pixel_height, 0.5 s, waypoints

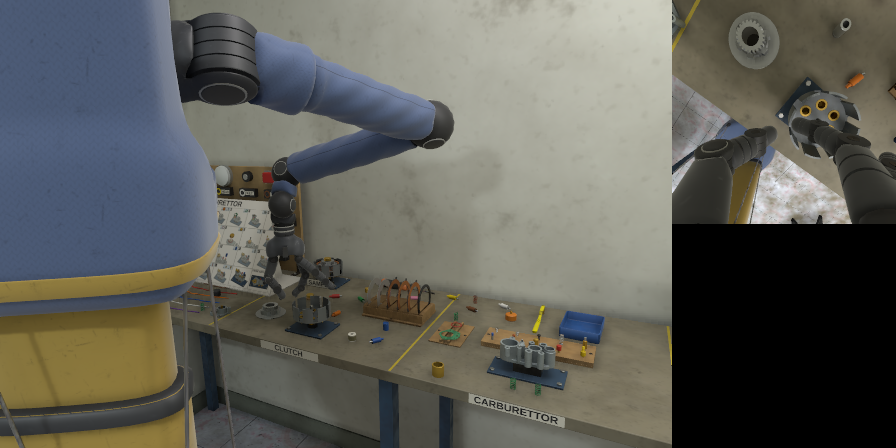R -163 510 1358, 0 100 1, 100 0 9, 70, tips 0 -20 177, 15 19 178, -15 126 155. Base. Camera 632, -1 22 97, 100 4 0

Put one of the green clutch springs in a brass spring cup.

R263284131504483502499t500500499i500500500m500500500 B500500500
